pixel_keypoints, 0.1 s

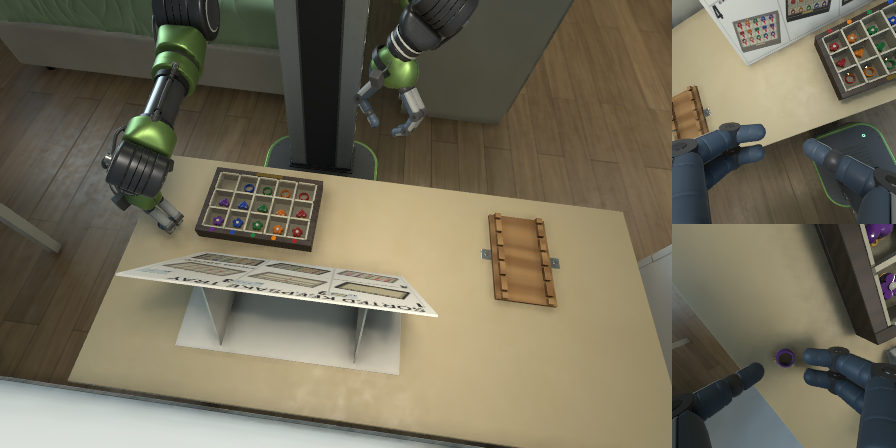R -378 -12 798, -3 48 88, 85 48 -23, 37, tips 0 -28 130, 12 26 130, -12 26 131. L 98 -181 722, -4 80 59, -82 -37 44, 36, tips 0 27 129, 12 -26 131, -12 -26 131. Base. Camera 730, 3 -48 -88

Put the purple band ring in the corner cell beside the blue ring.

R300443500314480501336501499t500500500i500500500m500500500 L576264475552354487583359509t500500500i500499500m500500500 B500500500
